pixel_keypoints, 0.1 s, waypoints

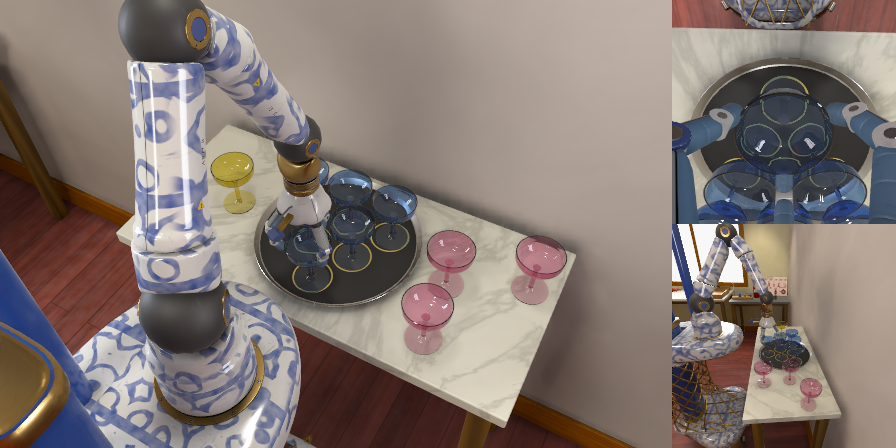R -51 34 1168, 3 66 75, -52 -63 58, 79, tips 0 -48 146, 42 24 146, -40 24 146. Base. Camera 1011, -3 -66 -75

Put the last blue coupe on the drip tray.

R467457499486555497457498501t500495500i505502500m495503500 B500500500
